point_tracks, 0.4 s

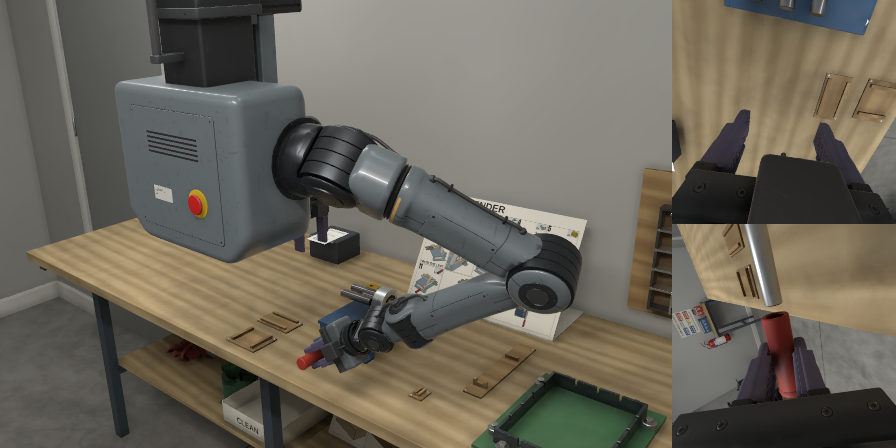R -42 273 1407, -60 37 71, 45 89 -9, 24. L -64 46 1752, 4 94 34, -67 27 -69, 74. Base. Camera 818, -3 -94 -34
0: (350.3, 340.1, 1.322)
1: (310.2, 345.1, 1.409)
2: (319.6, 364.2, 1.405)
10: (307.9, 196.6, 1.712)
11: (297.4, 246.3, 1.719)
12: (322.6, 235.7, 1.785)
base: (0.000, 0.000, 0.000)

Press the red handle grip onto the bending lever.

0: (354.3, 339.2, 1.326)
1: (315.1, 346.8, 1.412)
2: (322.2, 360.8, 1.409)
10: (307.8, 196.6, 1.712)
11: (297.4, 246.3, 1.719)
12: (322.6, 235.7, 1.785)
